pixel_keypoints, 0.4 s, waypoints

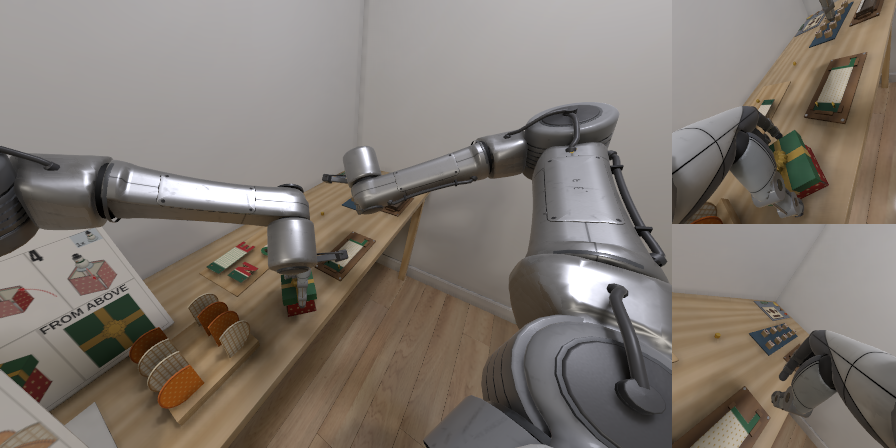R 79 -56 722, 4 72 69, 26 -68 69, 9, tips 16 33 134, 17 69 136, 6 47 80, -11 43 71. L -89 150 561, 0 84 55, 31 52 -79, 64, tips 10 4 133, 16 -106 135, 7 -46 76, -11 -44 68. Base. Camera 512, 0 -83 -56

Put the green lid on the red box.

R525424500523478496524468505t500500500i500500500m500500500r500500500 L457518466465594474460561466t500499500i500499500m500499504r500500503 B500500500
